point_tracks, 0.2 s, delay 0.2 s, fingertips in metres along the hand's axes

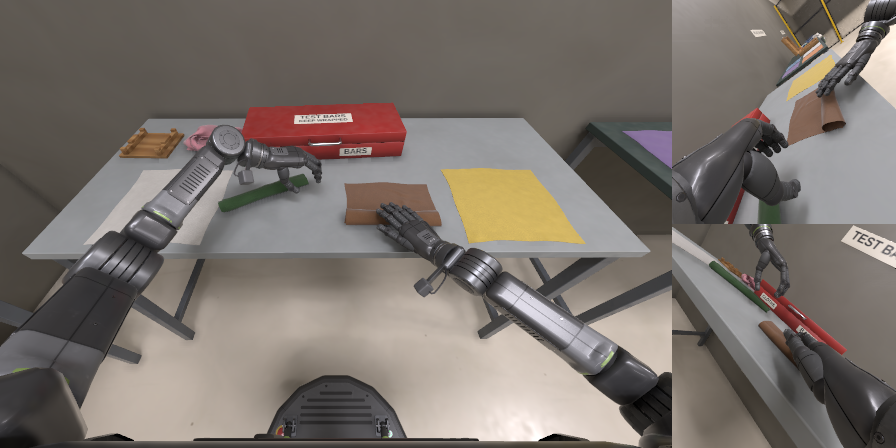R 160 54 672, -24 25 94, -45 -89 12, 29, tips 55 104 74, 27 143 96, 4 153 102, -18 145 98, -40 123 85. L -81 -111 687, 33 50 80, -88 47 7, 50, tips 15 -14 124, 21 -79 125, 4 -80 125, -13 -80 122, -27 -82 109. Base. Head 0 49. Camera 1395, 0 -64 -77
0: (419.6, 233.7, 0.560)
1: (399.0, 251.2, 0.669)
2: (390.3, 234.9, 0.675)
3 thumb: (0.055, 0.104, 0.074)
4 index: (0.027, 0.143, 0.096)
5 middle: (0.004, 0.153, 0.102)
6 ring: (-0.018, 0.145, 0.098)
7 little: (-0.040, 0.123, 0.085)
10: (284.0, 150.5, 0.591)
11: (294.3, 188.7, 0.690)
12: (316.6, 176.5, 0.685)
13 thumb: (0.015, -0.014, 0.124)
14 index: (0.021, -0.079, 0.125)
15 middle: (0.004, -0.080, 0.125)
16 ring: (-0.013, -0.080, 0.122)
17 little: (-0.027, -0.082, 0.109)
base: (0.000, 0.000, 0.000)
head: (0.000, 0.849)

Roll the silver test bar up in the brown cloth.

0: (417.6, 239.3, 0.573)
1: (397.8, 255.6, 0.682)
2: (389.2, 239.4, 0.688)
3 thumb: (0.055, 0.105, 0.074)
4 index: (0.027, 0.144, 0.097)
10: (284.0, 150.5, 0.592)
11: (294.3, 188.7, 0.690)
12: (316.5, 176.5, 0.685)
13 thumb: (0.015, -0.015, 0.124)
15 middle: (0.004, -0.079, 0.125)
